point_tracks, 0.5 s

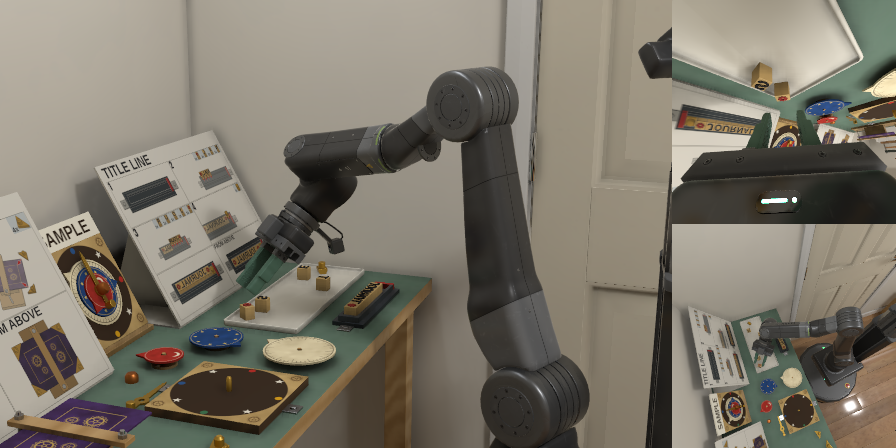R -146 100 1692, -61 78 -12, 45 22 -86, 36. Base. Camera 584, 0 -97 -25
0: (292.1, 226.5, 1.706)
1: (242.5, 277.6, 1.716)
2: (254.9, 286.6, 1.668)
base: (0.000, 0.000, 0.000)

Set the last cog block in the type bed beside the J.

0: (284.7, 227.6, 1.709)
1: (235.8, 280.2, 1.711)
2: (251.2, 288.7, 1.665)
